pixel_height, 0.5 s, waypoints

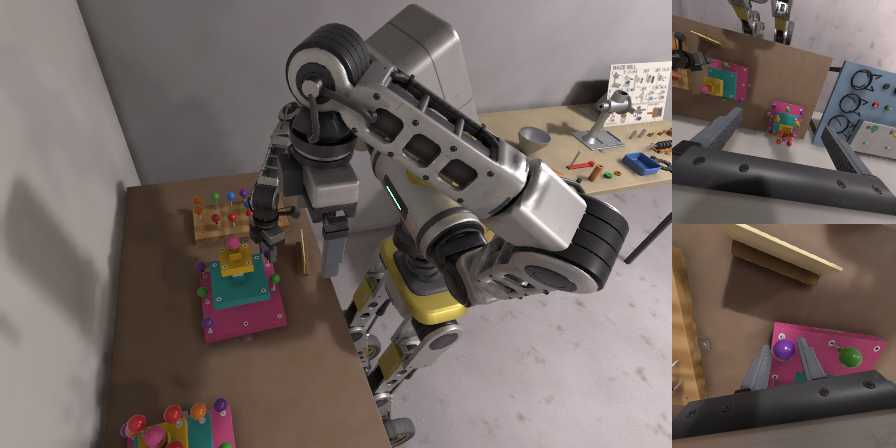R -122 880 729, 0 100 -6, 64 -5 -77, 36. L 6 356 337, 0 100 0, 30 0 -96, 110. Base. Camera 962, 6 71 70, 100 -9 0

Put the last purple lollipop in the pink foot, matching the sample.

R264237127500500500500 L316230606 B500500500
